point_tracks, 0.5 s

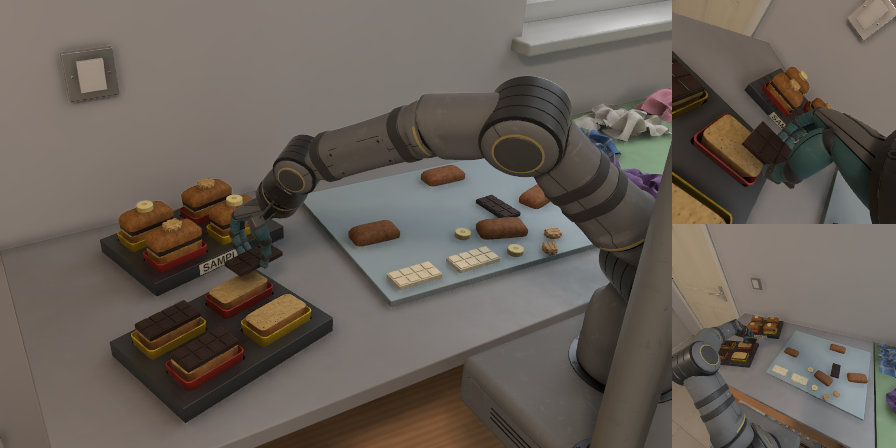R -130 48 1111, 0 86 51, -71 -36 61, 38, tips 13 13 104, 18 64 106, 3 64 105. Base. Camera 693, 1 -86 -51
0: (247.2, 185.3, 1.050)
1: (263.9, 260.8, 1.093)
2: (240.2, 246.3, 1.128)
3: (0.013, 0.013, 0.104)
4: (0.018, 0.064, 0.106)
5: (0.003, 0.064, 0.105)
base: (0.000, 0.000, 0.000)

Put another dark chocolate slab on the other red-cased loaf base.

0: (230.6, 205.3, 1.028)
1: (245.2, 279.4, 1.075)
2: (227.5, 268.0, 1.102)
3: (0.013, 0.019, 0.104)
4: (0.018, 0.061, 0.105)
5: (0.003, 0.061, 0.105)
